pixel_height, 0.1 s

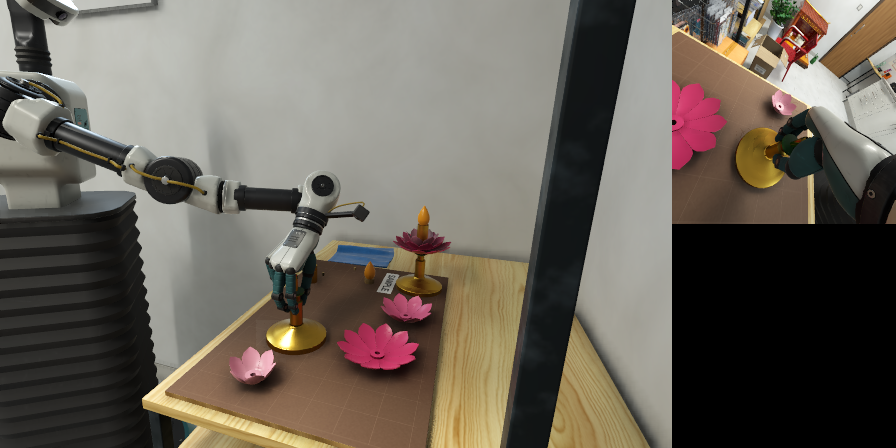R -70 325 639, 0 100 0, -53 0 -85, 18, tips 15 31 124, 24 63 126, 6 64 126, -10 43 56, -22 42 51. Base. Camera 407, 0 26 97, 100 -1 0

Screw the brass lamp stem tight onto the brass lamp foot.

R296301083500491500499t500498500i500501500m500501500r500500501l501500501 B500500500
